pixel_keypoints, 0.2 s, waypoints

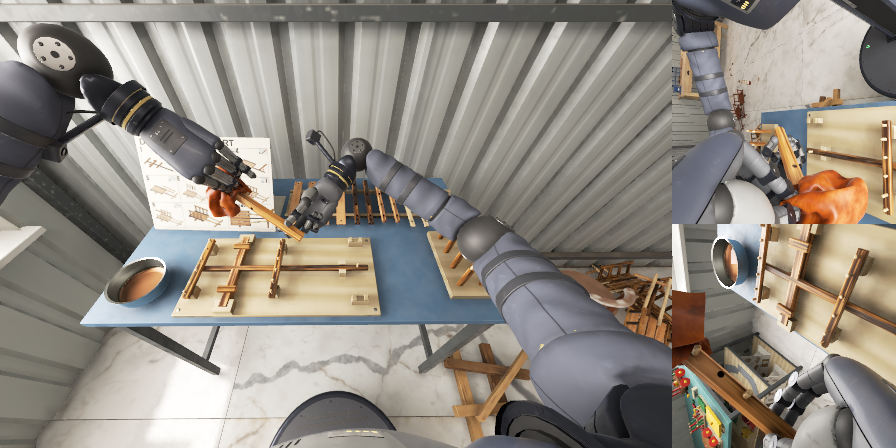R -94 4 442, -42 57 -70, -45 54 71, 12, tips 16 33 124, 24 60 125, 6 58 125, -10 43 56, -22 41 51. L -204 -74 417, 22 24 95, -76 -56 32, 0, tips 14 -39 125, 20 -51 126, 4 -49 126, -12 -46 122, -28 -88 110. Base. Camera 580, 0 -69 -73

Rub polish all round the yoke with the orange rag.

R480451494452495514449502497t499520493i498490497m499489494r500499500l501499501 L356415496405458497412466498t504470486i499518492m501508495r500500500l500499500 B500500500
